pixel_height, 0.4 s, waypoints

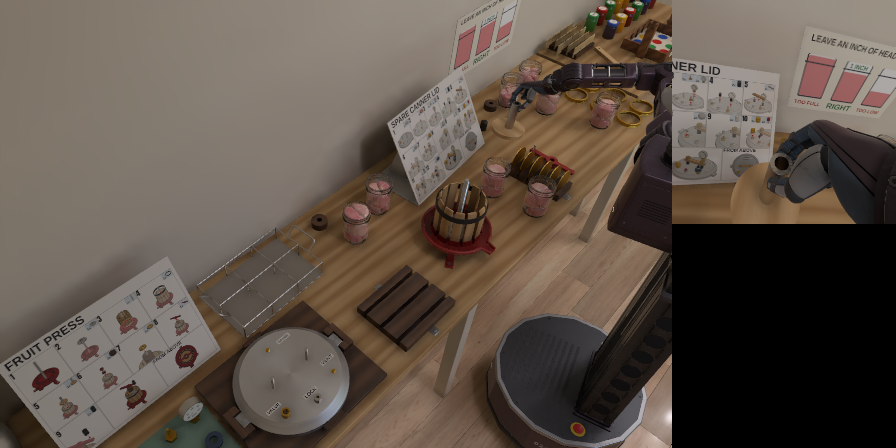R 597 1117 1554, -45 87 -19, -39 0 92, 20, tips 13 22 104, 20 55 105, 5 55 105, -9 35 47, -18 35 42. Base. Camera 1331, 0 74 68, 100 0 0

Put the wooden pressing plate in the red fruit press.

R506112272500487499485t503523492i499488496m500488495r500500500l500500500 B500500500
